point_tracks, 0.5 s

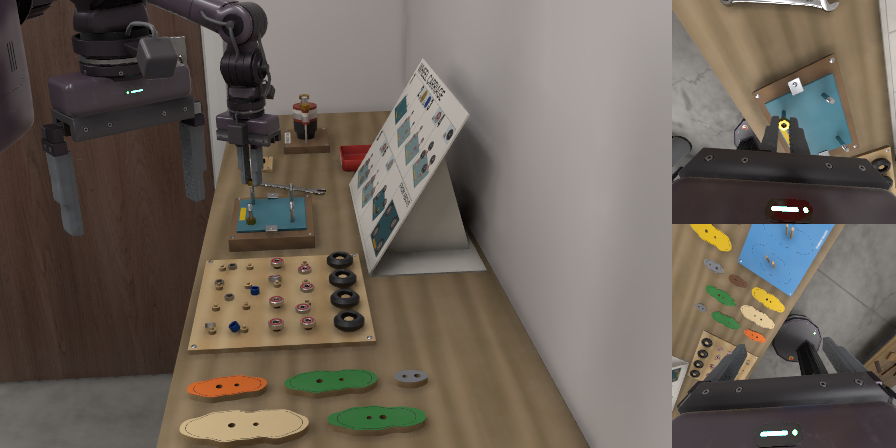R -181 -20 712, 2 92 39, -77 26 -59, 110. L -158 -87 1469, 2 92 40, 90 16 -42, 14. Base. Camera 571, -2 -92 -39
0: (118.7, 69.8, 0.665)
1: (197.6, 184.6, 0.750)
2: (66.3, 220.2, 0.674)
10: (246.2, 114.4, 1.422)
11: (258.3, 177.9, 1.462)
12: (243.0, 175.5, 1.476)
base: (0.000, 0.000, 0.000)

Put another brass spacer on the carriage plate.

0: (118.6, 69.9, 0.665)
1: (197.5, 184.6, 0.750)
2: (66.2, 220.4, 0.674)
10: (246.8, 127.5, 1.431)
11: (257.7, 190.0, 1.473)
12: (244.7, 187.9, 1.485)
